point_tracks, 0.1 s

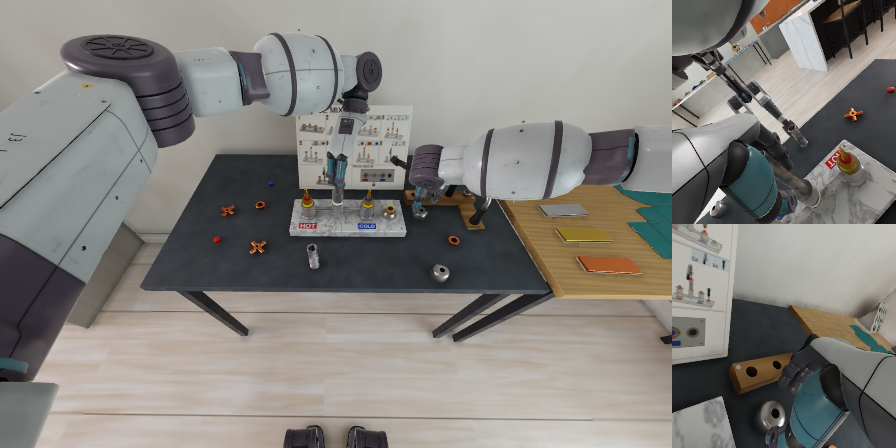R 303 -71 766, 1 61 79, 78 -50 37, 60, tips 21 18 153, 34 98 154, 9 99 155. L 12 -140 654, 1 62 79, 23 -77 60, 28, tips 21 -34 153, 34 -82 154, 9 -82 154. Base. Head 1 52. Camera 1407, 0 -62 -78
0: (435.5, 174.7, 0.671)
1: (415.9, 207.7, 0.751)
2: (430.8, 196.9, 0.780)
3: (0.021, 0.018, 0.153)
4: (0.034, 0.098, 0.154)
5: (0.009, 0.099, 0.155)
10: (339.4, 137.1, 0.560)
11: (340.9, 169.8, 0.668)
12: (337.3, 180.2, 0.639)
13: (0.021, -0.034, 0.153)
14: (0.034, -0.082, 0.154)
15: (0.009, -0.082, 0.154)
base: (0.000, 0.000, 0.000)
head: (0.017, 0.901)

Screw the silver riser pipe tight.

0: (435.3, 174.7, 0.670)
1: (415.8, 207.7, 0.750)
2: (430.7, 196.9, 0.780)
5: (0.009, 0.098, 0.155)
10: (338.3, 136.8, 0.559)
11: (336.5, 169.4, 0.668)
12: (340.5, 180.1, 0.638)
13: (0.021, -0.033, 0.153)
15: (0.009, -0.083, 0.154)
